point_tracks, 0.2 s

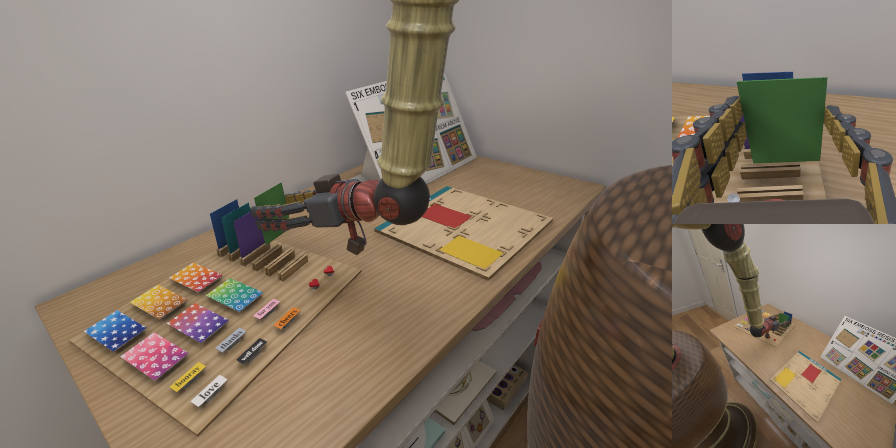R -112 -31 801, -76 3 65, 57 -45 69, 76. Base. Camera 489, -5 -87 -49
0: (322.7, 203.1, 0.723)
1: (259.3, 217.7, 0.768)
2: (292.7, 196.8, 0.834)
base: (0.000, 0.000, 0.000)

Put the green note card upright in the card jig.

0: (346.2, 191.2, 0.723)
1: (287.9, 212.6, 0.783)
2: (320.0, 191.0, 0.841)
